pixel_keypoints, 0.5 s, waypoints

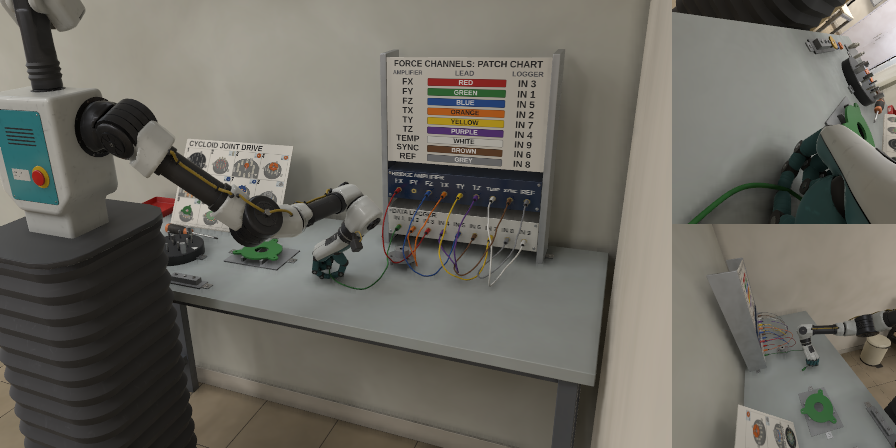R -18 148 1651, 6 84 54, -100 1 10, 0, tips 18 35 106, 20 49 107, 6 44 65, -10 42 58, -22 41 53. Base. Camera 736, -5 -93 -36

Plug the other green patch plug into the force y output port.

R489525499498578499487578500t500495501i497515501m500499509r500499505l501498506 B500500500
